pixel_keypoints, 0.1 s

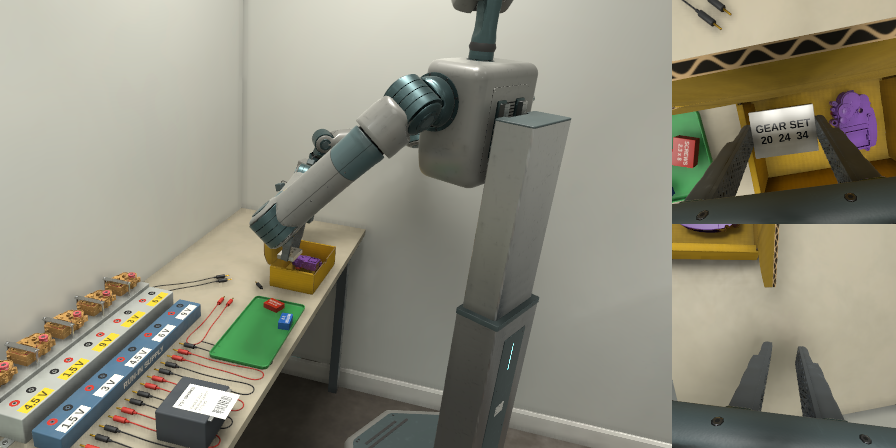R -113 -63 2030, -27 87 42, -86 -41 31, 30. L -145 88 1764, -23 88 42, 32 -33 89, 74. Base. Camera 860, 7 -92 -38

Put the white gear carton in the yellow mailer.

R477429500 L462488508459529505450545510 B500500500
